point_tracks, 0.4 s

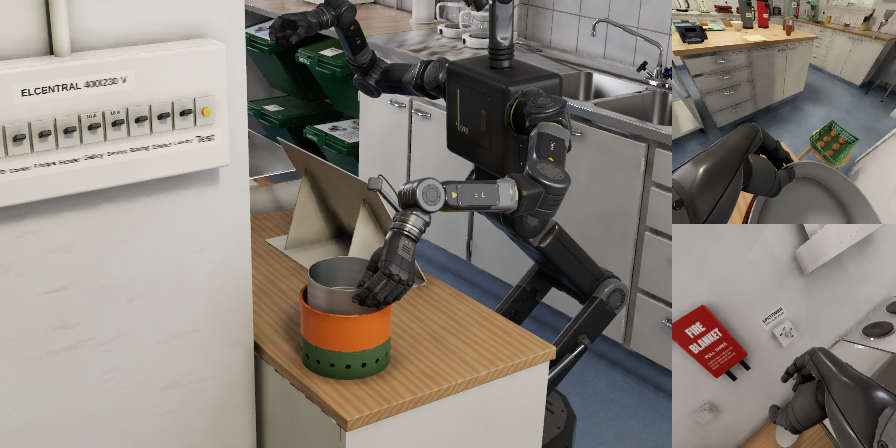R -136 -476 2606, -23 65 -73, -97 -13 18, 22, tips 15 21 124, 15 72 125, 6 43 74, -10 40 66, -21 39 59. L 44 133 1870, -63 73 27, -17 -47 86, 0, tips 17 -39 124, 22 -52 126, 4 -50 126, -12 -47 122, -28 -49 109. Base. Camera 1782, 1 -93 -37
0: (294.1, 14.3, 2.694)
1: (290.0, 38.3, 2.602)
2: (274.2, 36.7, 2.610)
3: (0.015, 0.021, 0.124)
4: (0.015, 0.072, 0.125)
5: (0.006, 0.043, 0.074)
6: (-0.010, 0.040, 0.066)
7: (-0.021, 0.039, 0.059)
10: (401.3, 248.2, 1.837)
11: (358.0, 292.2, 1.879)
12: (360.1, 298.0, 1.861)
13: (0.017, -0.039, 0.124)
14: (0.022, -0.052, 0.126)
15: (0.004, -0.050, 0.126)
16: (-0.012, -0.047, 0.122)
17: (-0.028, -0.049, 0.109)
base: (0.000, 0.000, 0.000)

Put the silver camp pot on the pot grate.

0: (294.1, 14.4, 2.694)
1: (290.0, 38.3, 2.603)
2: (274.4, 36.7, 2.610)
5: (0.006, 0.043, 0.075)
10: (402.2, 249.6, 1.839)
11: (358.8, 293.3, 1.881)
12: (360.9, 299.3, 1.863)
13: (0.019, -0.068, 0.110)
14: (0.020, -0.036, 0.119)
15: (0.005, -0.043, 0.122)
16: (-0.011, -0.042, 0.119)
17: (-0.027, -0.049, 0.109)
